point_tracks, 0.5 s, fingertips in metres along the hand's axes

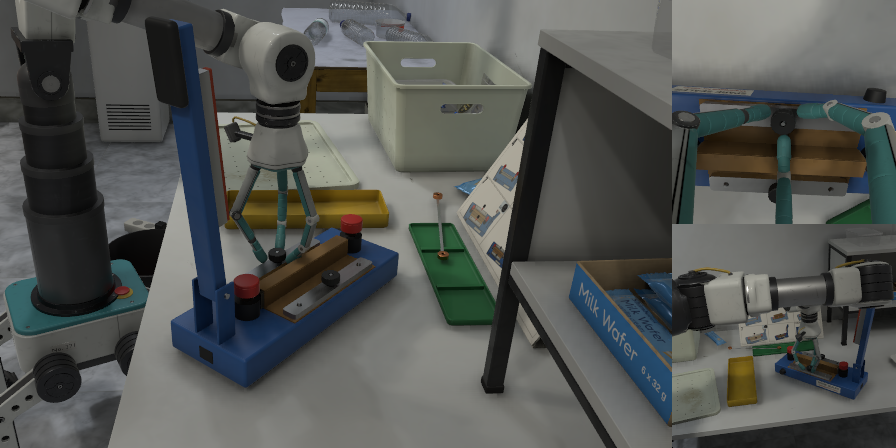R -87 42 1025, -4 89 45, 89 -17 42, 32, tips 0 -23 199, 20 11 200, -19 11 200. Base. Camera 1282, 4 -89 -45
0: (276.9, 177.0, 0.971)
1: (260.3, 254.6, 1.014)
2: (292.8, 248.0, 1.036)
3 thumb: (0.000, -0.023, 0.199)
4 index: (0.020, 0.011, 0.200)
5 middle: (-0.019, 0.011, 0.200)
base: (0.000, 0.000, 0.000)

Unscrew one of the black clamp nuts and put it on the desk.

0: (277.0, 177.0, 0.971)
1: (268.9, 252.9, 1.020)
2: (284.5, 249.7, 1.031)
3 thumb: (0.000, -0.005, 0.195)
4 index: (-0.001, -0.001, 0.193)
5 middle: (0.001, -0.001, 0.193)
